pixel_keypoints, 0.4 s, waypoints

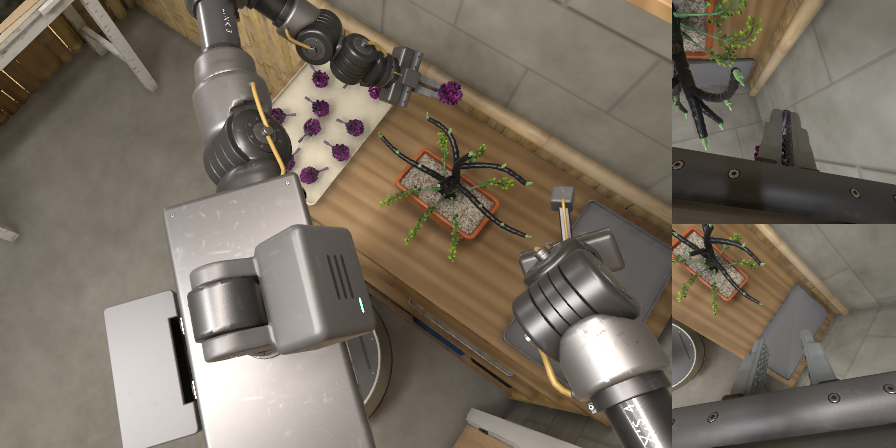R 336 31 697, 41 -15 90, 84 -32 -44, 36. L 216 -285 1031, 88 17 45, 28 -94 -20, 6. Base. Camera 1983, -4 -28 -96

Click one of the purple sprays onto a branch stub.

R731558500709539500749522500 L586329462637337456635351454 B500500500
